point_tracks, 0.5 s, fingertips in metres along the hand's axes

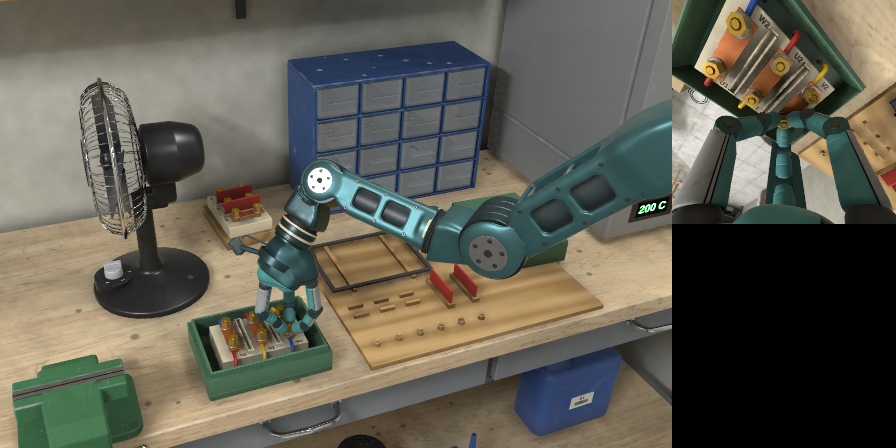R -73 157 1183, -1 85 53, 83 -29 48, 9, tips 0 -13 150, 11 6 150, -11 6 151. Base. Camera 833, 2 -85 -53
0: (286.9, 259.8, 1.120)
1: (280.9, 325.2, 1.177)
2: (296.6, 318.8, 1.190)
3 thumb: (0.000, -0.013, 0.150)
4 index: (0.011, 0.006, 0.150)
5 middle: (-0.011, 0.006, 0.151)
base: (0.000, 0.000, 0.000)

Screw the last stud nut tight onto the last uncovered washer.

0: (287.2, 259.6, 1.119)
1: (278.7, 325.1, 1.175)
2: (298.0, 318.2, 1.190)
3 thumb: (0.000, -0.015, 0.150)
4 index: (0.014, 0.008, 0.150)
5 middle: (-0.013, 0.008, 0.151)
